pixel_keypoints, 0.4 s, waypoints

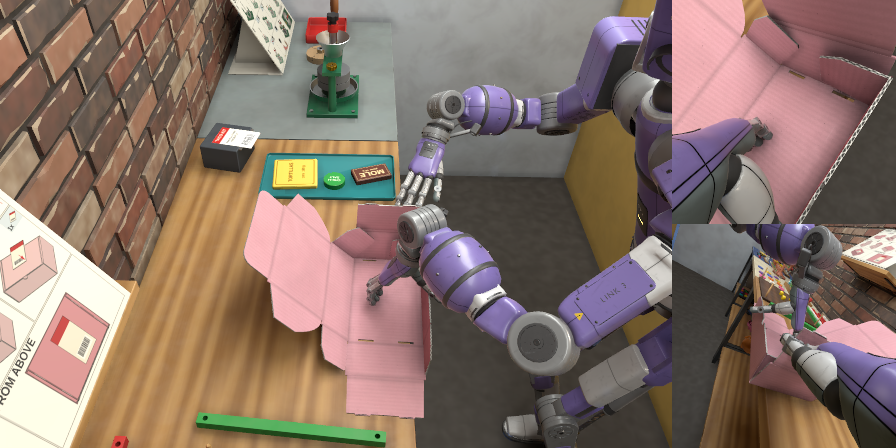R 207 -58 1342, -7 83 56, -44 47 -76, 27, tips 56 104 74, 26 140 101, 4 151 104, -18 145 97. L 163 156 1190, 43 78 45, 79 -8 -61, 96, tips 15 14 122, 21 -130 107, 4 -131 108, -13 -131 104. Base. Camera 1752, -1 -73 -69

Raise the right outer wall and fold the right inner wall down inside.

R594398486590458489583474485t501500500i501504496m501503496r500500500 L553551506602613502556616504t499497501i500500500m500502504r500500500 B500500500
